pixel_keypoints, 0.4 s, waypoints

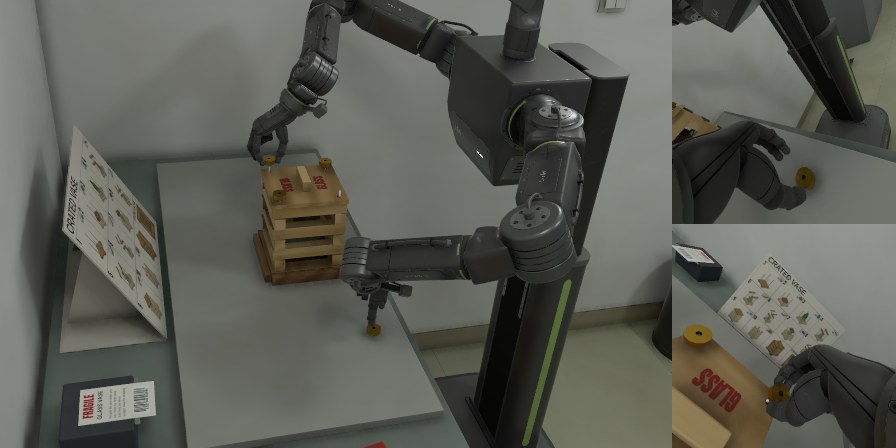R -139 -136 1556, -5 85 53, -97 8 -23, 20, tips 13 23 105, 20 54 105, 6 55 106, -9 36 47, -18 35 43. L 74 165 1404, -4 84 53, -27 50 -82, 43, tips 13 -12 105, 20 -67 105, 5 -67 105, -8 -34 55, -18 -33 50. Base. Camera 1788, 5 -85 -53

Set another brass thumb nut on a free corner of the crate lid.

R433325502439404501427405503t500516496i499493498m500492497r500499500l501499501 L543551500534643502542616498t500501500i500500500m500500500r500500500l500501500 B500500500
